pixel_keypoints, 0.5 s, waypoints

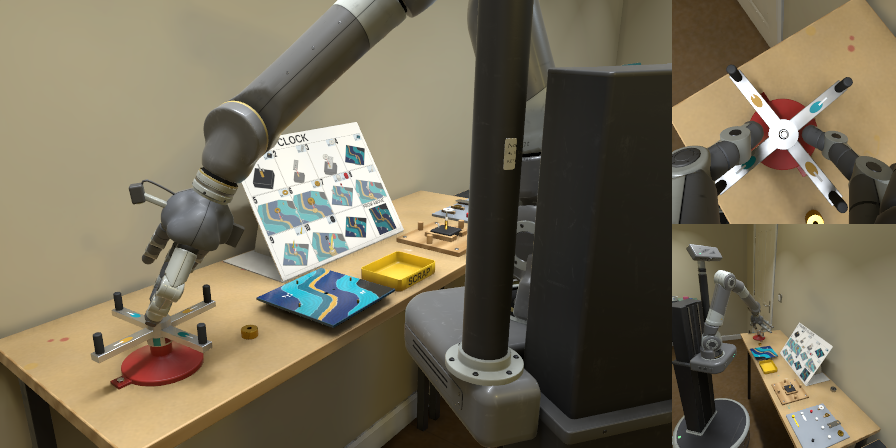R -259 112 841, -47 87 16, -22 -28 93, 41, tips 0 -34 175, 30 124 158, 0 30 177, -30 124 158. Base. Camera 1315, -2 -95 -30

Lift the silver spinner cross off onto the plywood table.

R360531510323651507326621512t500497500i500501500m500504501r500501499 B500500500
